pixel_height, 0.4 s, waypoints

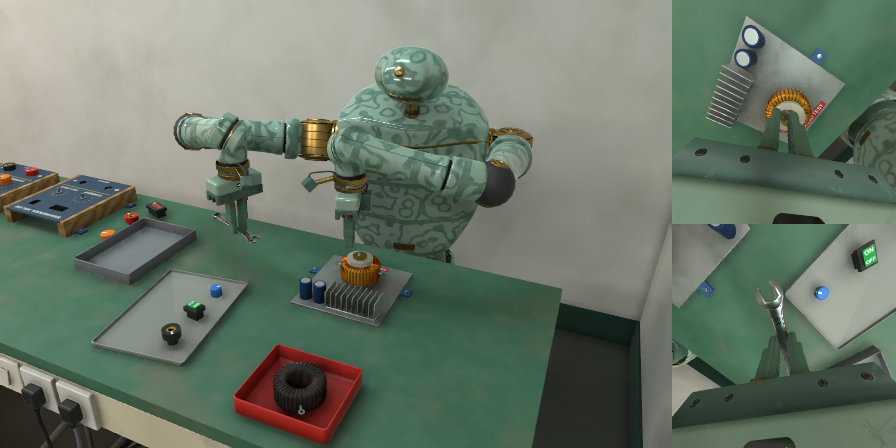R -213 563 1098, 0 100 0, -76 0 -65, 13. L 30 577 1065, 0 100 1, 14 -1 99, 12. Base. Camera 694, 0 45 89, 100 0 0

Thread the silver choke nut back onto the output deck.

R237225131500500500487 L341241105500479501488
